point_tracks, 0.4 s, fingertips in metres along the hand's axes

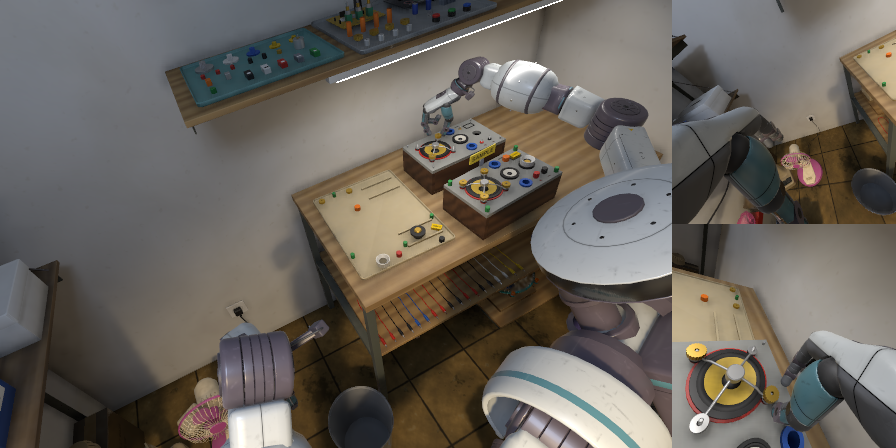R 378 -350 1438, 16 71 69, -93 -13 35, 16, tips 21 33 153, 23 84 155, 9 54 93. L -128 271 695, 16 71 69, 69 43 -59, 119, tips 21 14 152, 30 -130 154, 6 -130 154. Base. Camera 944, -16 -71 -69
0: (435.9, 100.8, 1.356)
1: (439.9, 130.5, 1.432)
2: (430.3, 130.1, 1.444)
3 thumb: (0.021, 0.033, 0.153)
4 index: (0.023, 0.084, 0.155)
5 middle: (0.009, 0.054, 0.093)
10: (243.8, 339.0, 0.612)
11: (288.3, 398.1, 0.654)
12: (244.3, 348.0, 0.736)
13 thumb: (0.021, 0.014, 0.152)
14 index: (0.030, -0.130, 0.154)
15 middle: (0.006, -0.130, 0.154)
base: (0.000, 0.000, 0.000)

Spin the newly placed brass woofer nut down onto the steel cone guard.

0: (435.2, 103.4, 1.344)
1: (439.3, 133.2, 1.421)
2: (429.7, 132.7, 1.433)
3 thumb: (0.021, 0.034, 0.153)
4 index: (0.023, 0.083, 0.155)
10: (244.1, 338.6, 0.612)
11: (288.5, 397.7, 0.654)
12: (244.5, 347.7, 0.736)
